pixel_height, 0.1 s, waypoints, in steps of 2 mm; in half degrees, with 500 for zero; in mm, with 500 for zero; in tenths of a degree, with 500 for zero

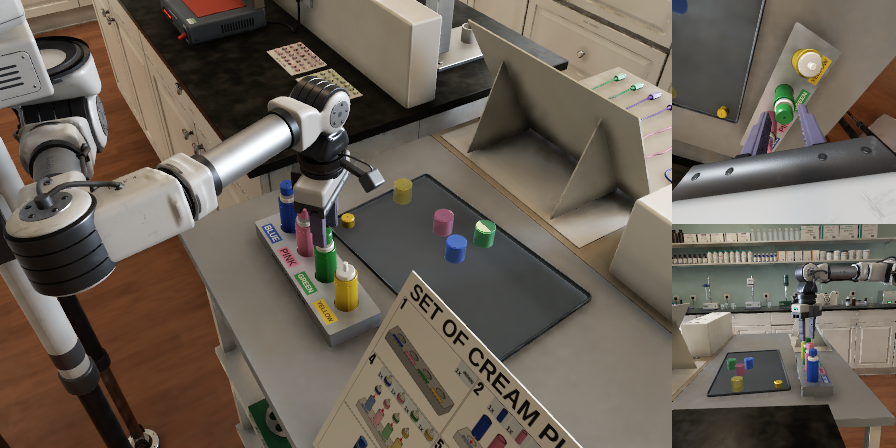R -35 654 709, -1 100 0, -35 0 -93, 38. Base. Camera 1654, -2 67 74, 100 3 0

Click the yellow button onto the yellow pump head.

R324223505500500500500 B500501500
